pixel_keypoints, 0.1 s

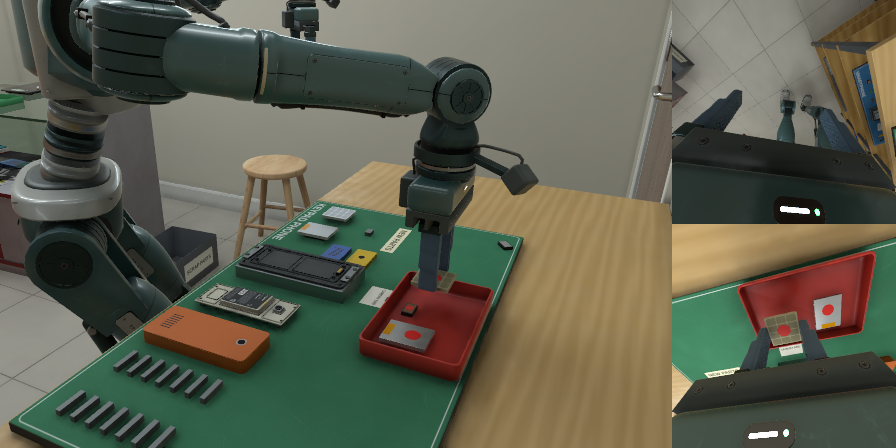R 115 54 667, -2 91 40, -43 36 -83, 41. L -79 -386 1351, -1 92 40, 33 38 -86, 110. Base. Camera 383, 1 -92 -40

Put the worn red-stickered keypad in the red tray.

R616441500612570496599601502 L465176500 B500500500
